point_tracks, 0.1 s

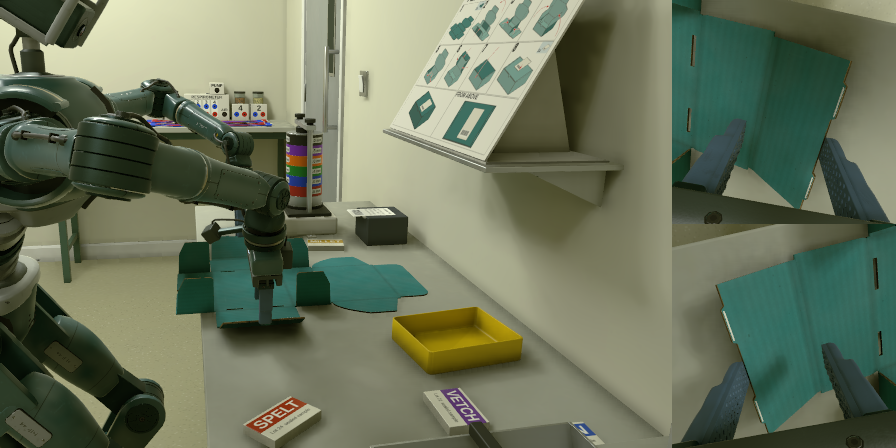R -124 136 1062, -7 88 47, -21 -48 85, 60. L -227 19 1496, 3 100 2, -22 -1 98, 60. Base. Camera 464, 2 -97 -26
0: (263.3, 242.1, 1.006)
1: (264.6, 317.6, 1.028)
2: (259.4, 289.8, 1.096)
10: (238.0, 180.6, 1.494)
11: (238.6, 230.6, 1.535)
12: (241.0, 231.3, 1.457)
base: (0.000, 0.000, 0.000)

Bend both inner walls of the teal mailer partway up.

0: (264.2, 258.0, 1.001)
1: (265.7, 334.1, 1.020)
2: (260.5, 306.3, 1.089)
10: (237.8, 189.3, 1.510)
11: (238.4, 238.0, 1.554)
12: (240.5, 240.0, 1.476)
